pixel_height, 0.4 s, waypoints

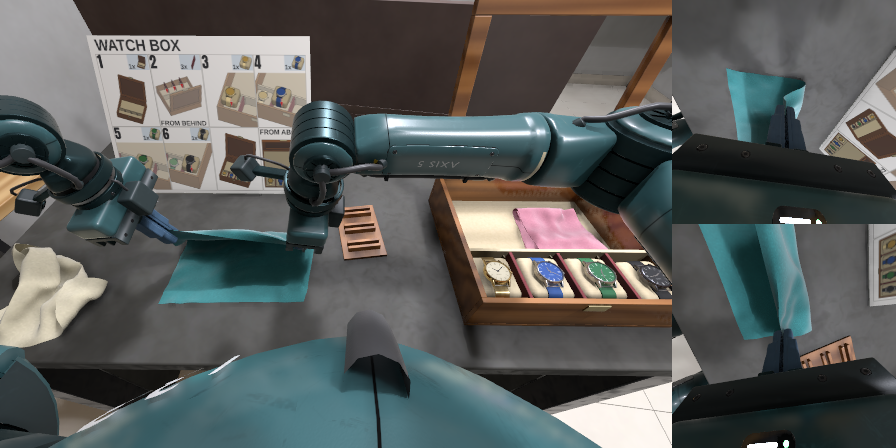R -55 358 279, -20 96 18, 2 -18 98, 2. L -269 353 288, 21 96 18, 3 -19 98, 2. Base. Head 6 49. Camera 433, 0 75 66, 100 0 0

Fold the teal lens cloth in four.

R297252061507501500499 L165247065507499500498 B500500500 E500500
